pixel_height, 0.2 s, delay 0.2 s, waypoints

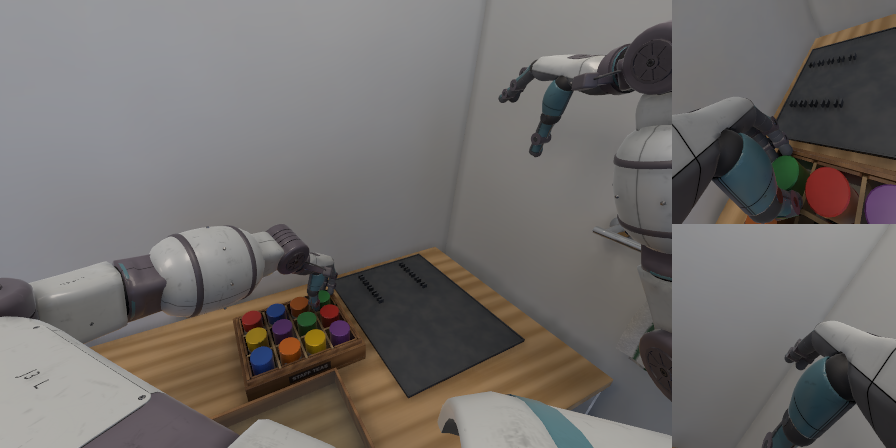R 370 124 644, -7 82 57, -11 -57 81, 119, tips 21 -14 152, 30 130 154, 6 130 155. L -58 577 655, 0 100 1, -37 1 -93, 50, tips 22 -22 153, 34 -91 155, 9 -92 155. Base. Camera 663, -1 48 88, 100 3 0

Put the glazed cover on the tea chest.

R522119539498500500500t500500500i500500500m500500500 L320292096500500500506t500503500i500495500m500496500 B500500499
